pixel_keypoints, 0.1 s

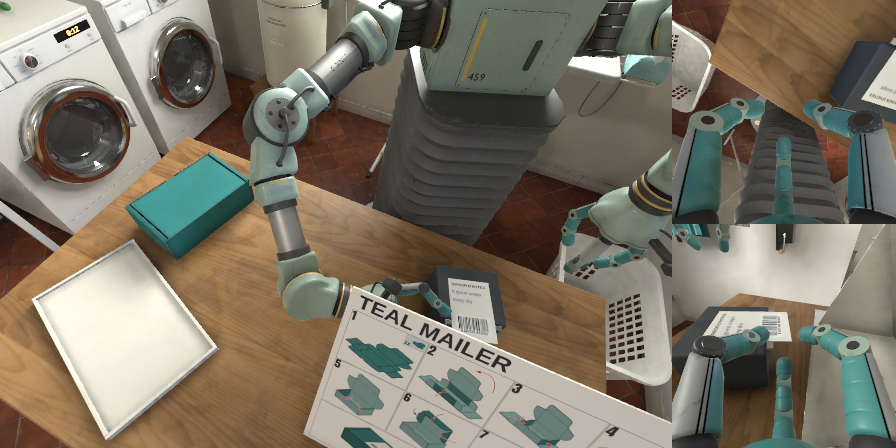R 175 173 572, 96 26 5, -26 96 -14, 36, tips 0 -26 147, 22 13 147, -22 13 147. L 422 54 582, -5 58 81, -76 51 -41, 47, tips 0 32 147, 27 -16 146, -27 -16 146. Base. Camera 1466, 5 -58 -81

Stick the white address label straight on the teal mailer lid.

R546632503617626507611680505t500500500i500500500m500500500 L795482500734561502750531498t500500500i501500500m500500500 B500500500
